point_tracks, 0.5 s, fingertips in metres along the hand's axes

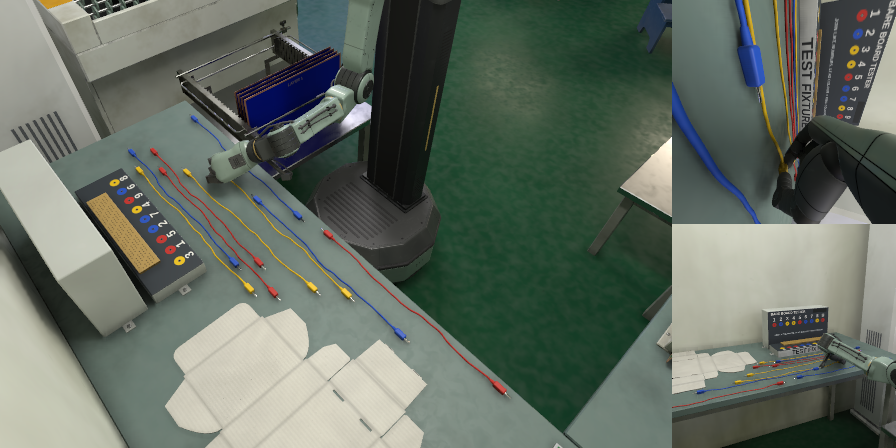R -337 -158 1403, -49 -9 87, -78 48 -39, 0, tips 21 42 128, 24 69 131, 8 53 77, -13 50 69. Base. Camera 1761, 0 -63 -78
0: (232.1, 168.5, 1.298)
1: (222.8, 167.5, 1.407)
2: (216.8, 170.5, 1.399)
3 thumb: (0.021, 0.042, 0.128)
4 index: (0.024, 0.069, 0.131)
5 middle: (0.008, 0.053, 0.077)
6 ring: (-0.013, 0.050, 0.069)
base: (0.000, 0.000, 0.000)

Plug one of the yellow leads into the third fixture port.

0: (219.1, 154.2, 1.212)
1: (215.9, 164.8, 1.326)
2: (209.2, 167.8, 1.318)
3 thumb: (0.025, 0.057, 0.120)
4 index: (0.028, 0.053, 0.121)
5 middle: (0.008, 0.053, 0.075)
6 ring: (-0.013, 0.052, 0.067)
